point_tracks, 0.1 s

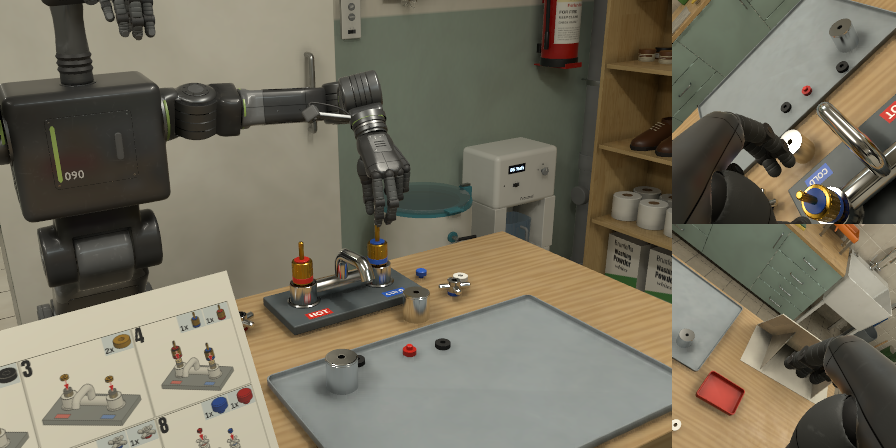R -280 -276 965, 3 94 34, 47 29 -84, 96, tips 15 -12 123, 21 106 124, 4 106 125, -13 107 122, -28 104 102. L 71 -19 1216, 3 94 35, -33 -32 89, 43, tips 15 -18 124, 24 -76 125, 6 -76 125, -10 -40 66, -22 -39 59. Camera 1402, -4 -94 -34
0: (122.7, -67.2, 0.925)
1: (125.8, 23.9, 1.014)
2: (144.2, 27.7, 0.917)
3: (0.015, -0.012, 0.123)
4: (0.021, 0.106, 0.124)
5: (0.004, 0.106, 0.125)
6: (-0.013, 0.107, 0.122)
7: (-0.028, 0.104, 0.102)
10: (374.4, 145.7, 1.174)
11: (368.7, 206.8, 1.244)
12: (382.5, 217.8, 1.188)
13: (0.015, -0.018, 0.124)
14: (0.024, -0.076, 0.125)
15: (0.006, -0.076, 0.125)
16: (-0.010, -0.040, 0.066)
17: (-0.022, -0.039, 0.059)

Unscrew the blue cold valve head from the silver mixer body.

0: (122.8, -67.3, 0.925)
1: (125.9, 23.9, 1.014)
2: (144.3, 27.5, 0.917)
10: (374.3, 147.8, 1.175)
11: (368.6, 208.8, 1.245)
12: (382.3, 219.9, 1.189)
13: (0.015, -0.017, 0.124)
17: (-0.021, -0.039, 0.059)
